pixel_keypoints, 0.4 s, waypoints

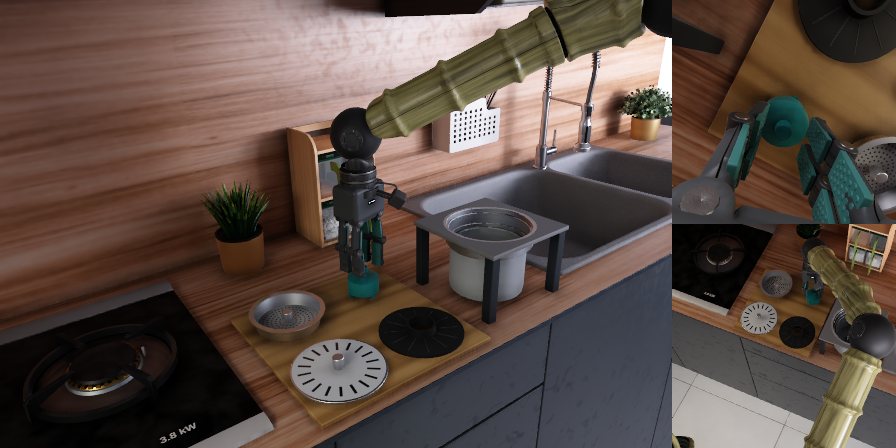R 47 64 941, 6 92 39, -67 33 -67, 42. Camera 507, -6 -92 -39

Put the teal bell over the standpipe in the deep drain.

R523470506536552506515570506
